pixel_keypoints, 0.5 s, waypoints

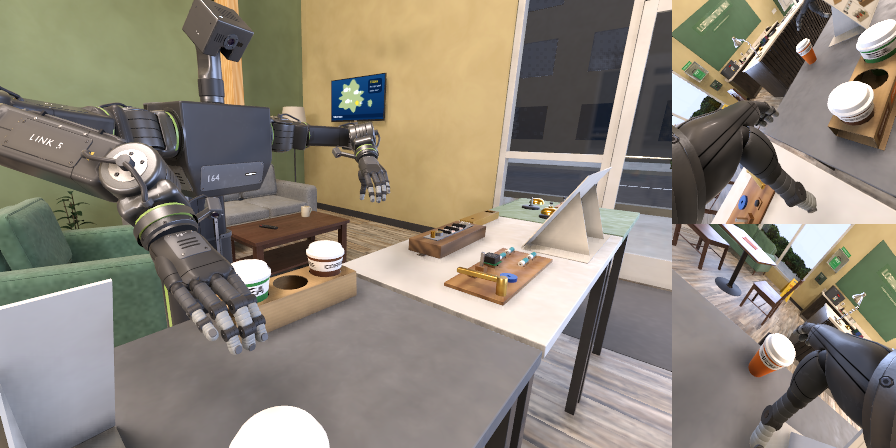R -125 118 373, 14 98 15, 73 0 -69, 81, tips 13 -31 89, 18 110 90, 3 110 91, -11 111 88, -26 105 70. L 83 -63 888, 2 99 12, -17 -12 98, 81, tips 13 22 97, 18 -101 97, 3 -101 98, -10 -101 95, -23 -98 78. Base. Camera 387, 0 -97 -26

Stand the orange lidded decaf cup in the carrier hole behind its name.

R427570286424728332462819223t500500500i500500500m500500500r500500500l500500500 L530393500t500499500m500500500r500500500l500500500 B500500500
